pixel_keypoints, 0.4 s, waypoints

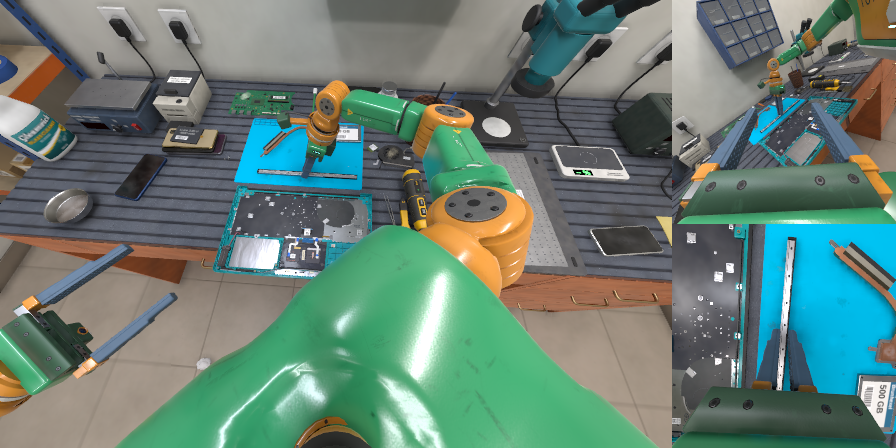R -83 -146 616, -34 38 86, 7 -90 42, 11. L -264 73 307, 68 -63 37, 68 73 0, 80. Camera 1279, 0 -42 -91

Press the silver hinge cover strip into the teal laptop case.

R480369475468421483469412476 L206688499
